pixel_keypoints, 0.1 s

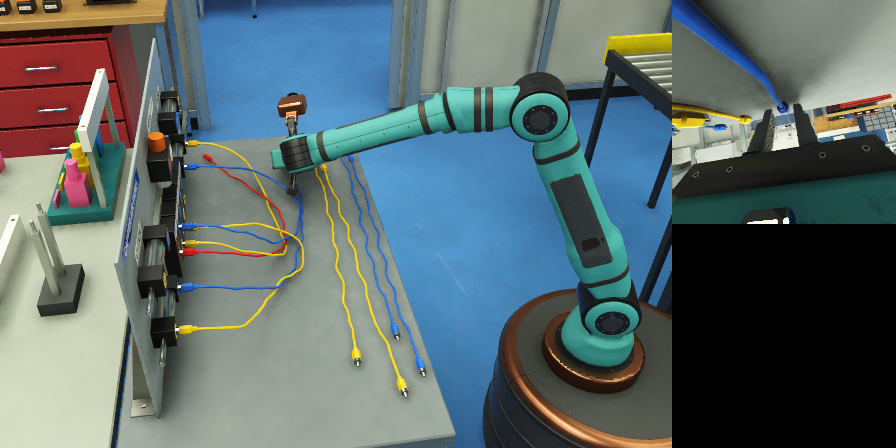R -127 -174 1762, -18 -3 98, -97 13 -18, 27. Camera 1803, 0 -79 -61

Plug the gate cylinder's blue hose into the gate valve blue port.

R458400501
